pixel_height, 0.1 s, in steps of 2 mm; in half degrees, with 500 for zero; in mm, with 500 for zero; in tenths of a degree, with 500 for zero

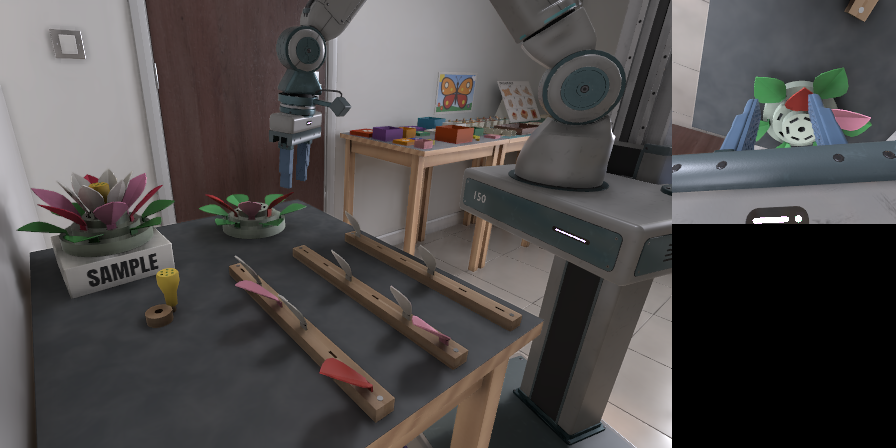R -76 190 713, -7 100 4, -41 1 -91, 47. Base. Camera 1080, 1 37 93, 100 -2 0

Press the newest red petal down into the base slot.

R299177445501500503500 B500500500
